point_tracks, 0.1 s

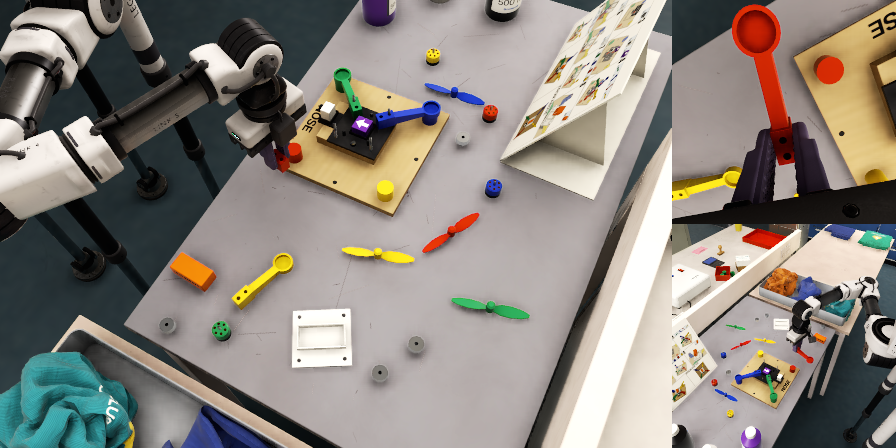R -93 -106 976, 7 49 87, 69 -65 31, 16. Base. Camera 896, -7 -49 -87
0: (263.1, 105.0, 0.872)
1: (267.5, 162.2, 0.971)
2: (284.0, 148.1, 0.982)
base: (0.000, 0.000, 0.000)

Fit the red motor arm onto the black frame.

0: (288.1, 80.8, 0.876)
1: (296.3, 138.4, 0.976)
2: (300.3, 128.5, 0.985)
